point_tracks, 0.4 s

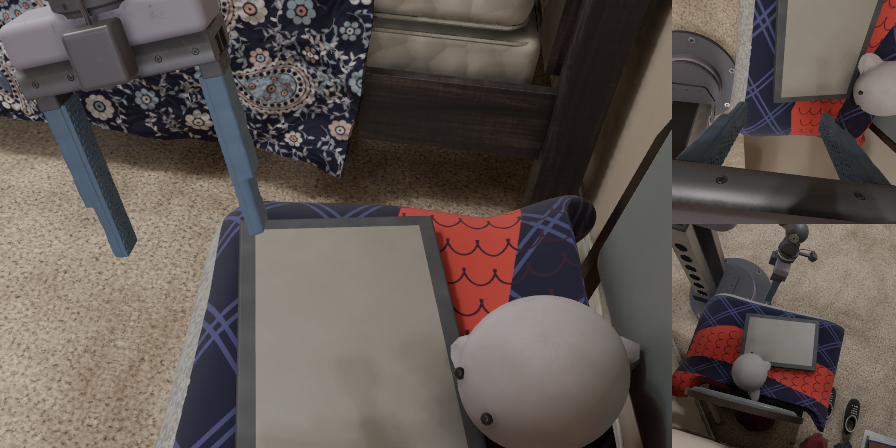R -109 0 545, 22 85 48, 97 -16 -15, 91. Camera 1146, 5 -71 -70
0: (128.3, 67.1, 0.487)
1: (115.2, 235.8, 0.553)
2: (259.0, 211.0, 0.536)

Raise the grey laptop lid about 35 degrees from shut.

0: (94.8, 109.0, 0.535)
1: (136.4, 264.3, 0.592)
2: (237.2, 215.4, 0.573)
